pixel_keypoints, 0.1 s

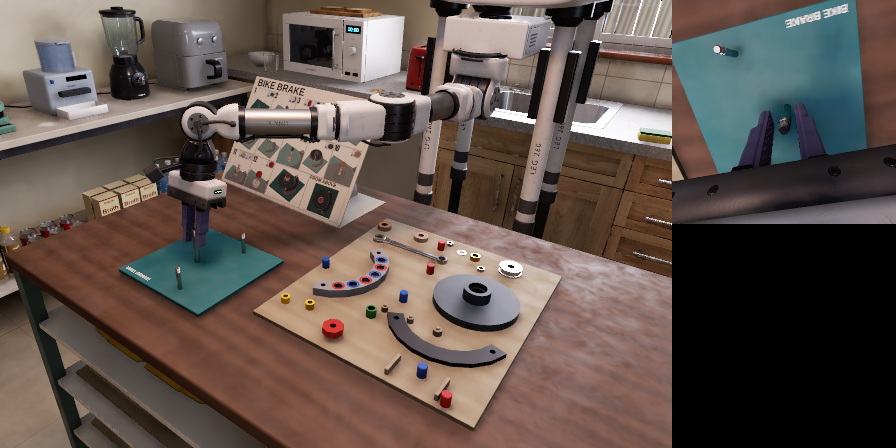R -273 26 945, -14 94 31, -81 -29 51, 24. Base. Camera 536, 2 -89 -46

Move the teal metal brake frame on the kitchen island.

R362439508366533507351523507 B500500500
